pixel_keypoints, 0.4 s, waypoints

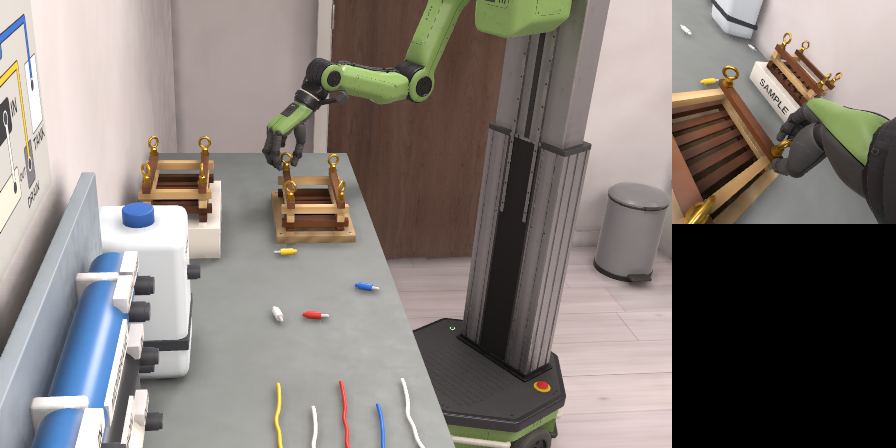R -117 -144 1848, -6 92 40, -82 18 -54, 28, tips 15 25 124, 24 68 126, 6 68 125, -10 40 66. Base. Camera 784, 5 -90 -43

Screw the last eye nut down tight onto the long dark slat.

R447333475457391494444406492t500501500i500501500m500501500r500500499 B500500500
